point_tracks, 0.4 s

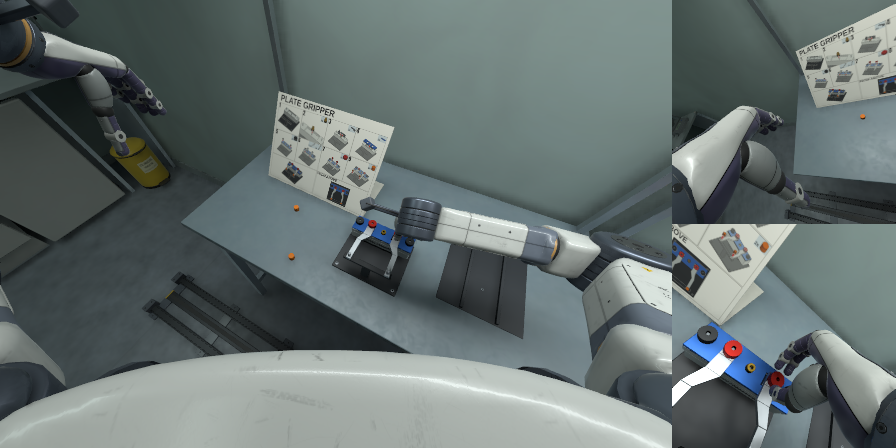R 178 21 628, 0 58 82, 41 -75 53, 22, tips 16 27 125, 24 64 126, 6 64 124, -10 43 56, -22 42 51. L -331 -165 380, 0 58 82, -1 82 -58, 96, tips 15 12 123, 21 -106 124, 4 -106 125, -13 -107 122, -28 -104 102. Camera 627, 0 -58 -82
0: (410.5, 202.5, 0.530)
1: (396.7, 236.2, 0.617)
2: (400.6, 224.9, 0.639)
3: (0.016, 0.027, 0.125)
4: (0.024, 0.064, 0.126)
5: (0.006, 0.064, 0.124)
6: (-0.010, 0.043, 0.056)
7: (-0.022, 0.042, 0.051)
10: (71.3, 36.4, 0.282)
11: (120.1, 146.7, 0.346)
12: (155.7, 107.7, 0.413)
13: (0.015, 0.012, 0.123)
14: (0.021, -0.106, 0.124)
15: (0.004, -0.106, 0.125)
16: (-0.013, -0.107, 0.122)
17: (-0.028, -0.104, 0.102)

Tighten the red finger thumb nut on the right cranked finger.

0: (410.7, 202.0, 0.525)
1: (404.7, 237.2, 0.610)
2: (393.3, 223.5, 0.636)
3: (0.015, 0.023, 0.124)
4: (0.024, 0.070, 0.126)
5: (0.007, 0.070, 0.126)
6: (-0.010, 0.041, 0.061)
7: (-0.022, 0.040, 0.055)
10: (70.9, 36.2, 0.281)
11: (119.9, 146.8, 0.345)
12: (155.5, 107.7, 0.412)
